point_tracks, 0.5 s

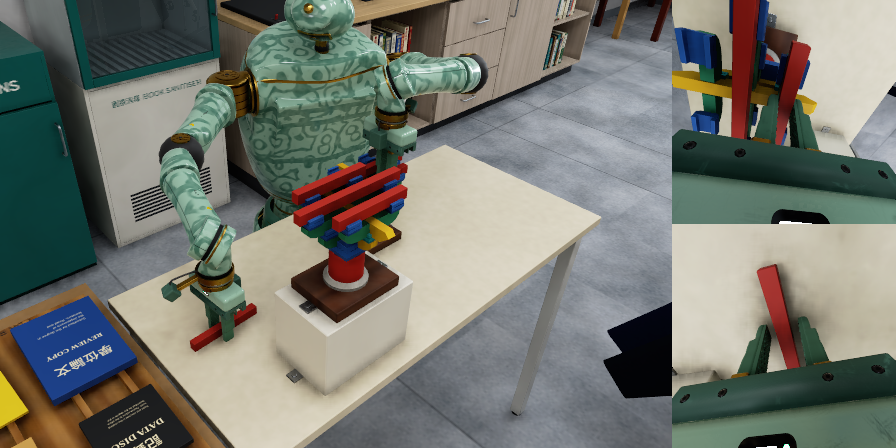R -222 202 1147, -4 82 58, -72 -42 55, 34. L 107 -108 1285, -4 82 56, 67 44 -59, 15. Base. Camera 1642, 3 -82 -57
0: (215.0, 280.1, 1.078)
1: (228.7, 334.6, 1.132)
2: (211.6, 320.2, 1.162)
10: (389.7, 122.3, 1.217)
11: (390.2, 176.5, 1.274)
12: (378.5, 170.2, 1.295)
base: (0.000, 0.000, 0.000)

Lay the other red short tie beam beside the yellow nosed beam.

0: (215.1, 280.5, 1.079)
1: (223.3, 330.2, 1.142)
2: (216.9, 324.9, 1.153)
10: (389.7, 123.3, 1.217)
11: (392.0, 178.2, 1.272)
12: (376.7, 169.8, 1.299)
